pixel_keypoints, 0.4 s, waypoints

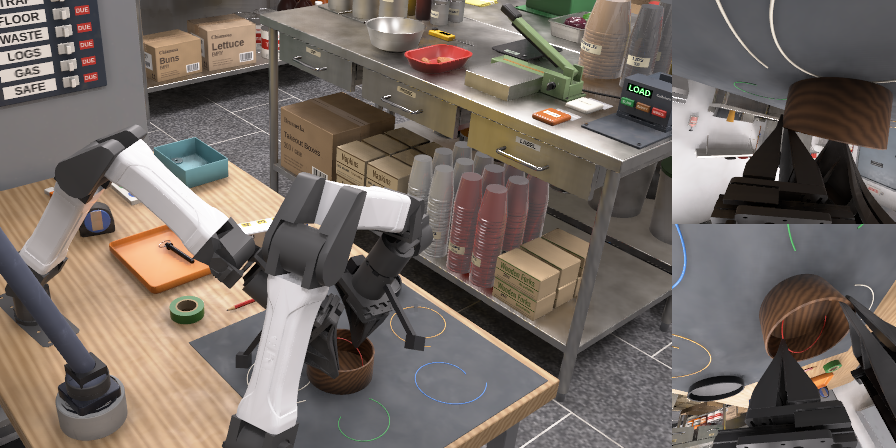R 35 194 1277, -44 69 58, -71 13 -69, 0. L -6 232 1216, 75 66 9, 28 -44 86, 4. Camera 1715, 3 -87 -50

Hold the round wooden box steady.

R548615509521682509513687510 L438644500496712498493723502
